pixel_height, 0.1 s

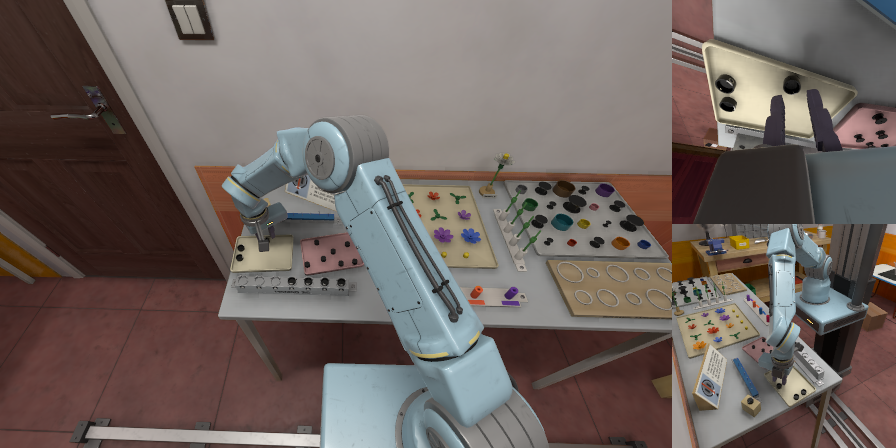R -201 661 489, 0 100 -1, 83 0 55, 23. Base. Camera 696, 0 77 63, 100 0 0

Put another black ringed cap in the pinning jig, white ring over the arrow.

R261238035500500500500 B500500500
